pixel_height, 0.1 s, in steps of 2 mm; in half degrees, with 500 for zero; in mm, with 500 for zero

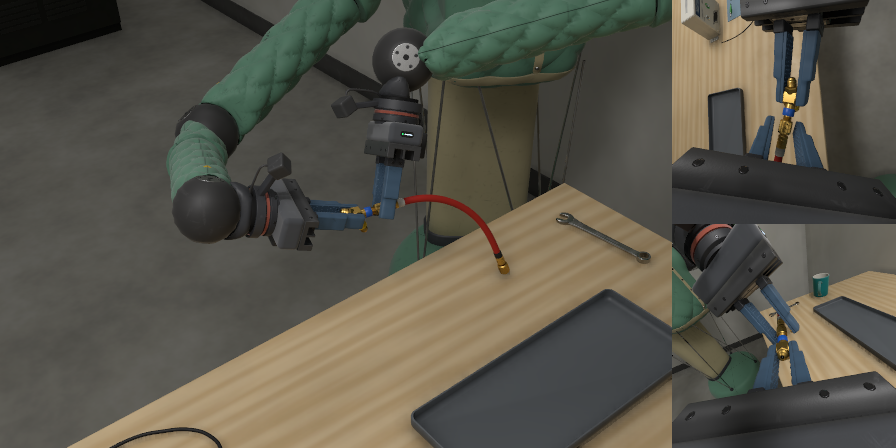R -12 675 916, 90 32 30, 32 -1 -95, 15. L 32 674 929, -18 84 -51, -27 46 85, 27. Camera 1663, -3 60 80, 100 5 0

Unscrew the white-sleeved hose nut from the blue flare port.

R351215494500500500485 L382207495457501483500
